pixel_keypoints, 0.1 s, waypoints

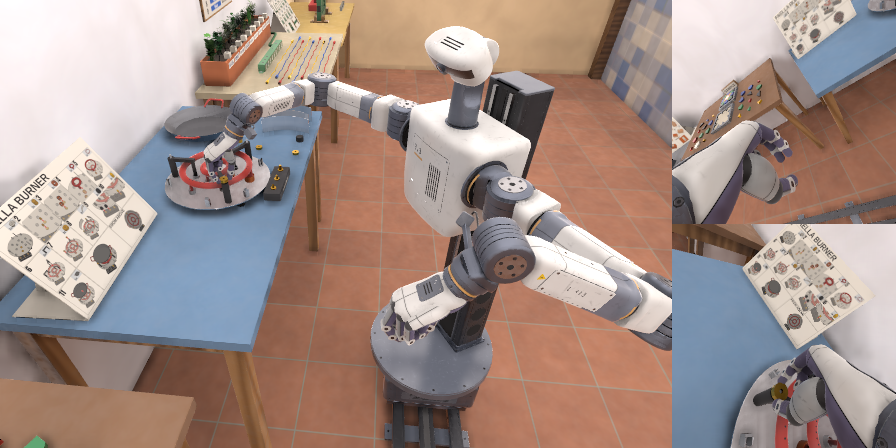R -343 -140 1301, 1 78 62, -91 26 -31, 10, tips 11 28 125, 18 62 126, 7 45 70, -10 42 62, -21 41 56. L 127 181 725, 1 77 63, 100 -4 4, 25, tips 15 -27 124, 24 -67 126, 7 -67 126, -10 -40 66, -21 -40 60. Base. Camera 819, -1 -78 -63

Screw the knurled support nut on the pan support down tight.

R380377500394427501381432499t503496500i498505500m500500499r500500499l500500500 L582584501584656500561657501t500500500m500500500r500500500l500500499
